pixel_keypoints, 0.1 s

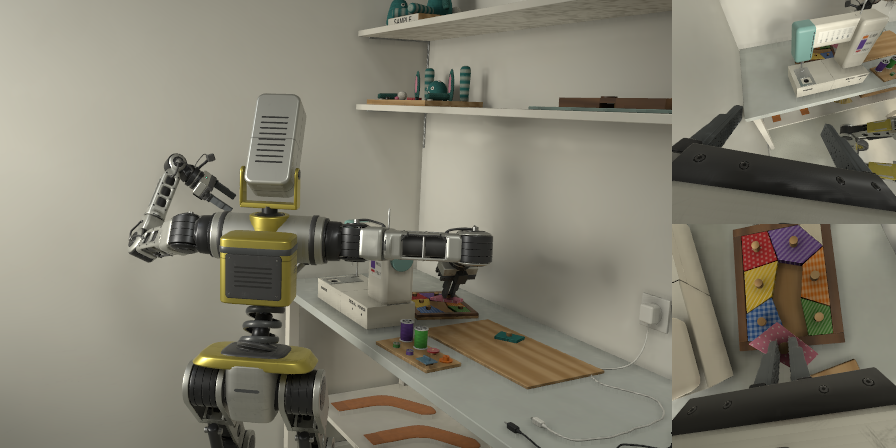R 342 209 2121, -16 78 60, 96 -2 28, 14. L -344 -71 2266, 79 55 27, 4 40 -92, 110. Base. Camera 646, 3 -98 -17

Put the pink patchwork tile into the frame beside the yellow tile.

R615557509607600512613601508 L363434500 B500500500
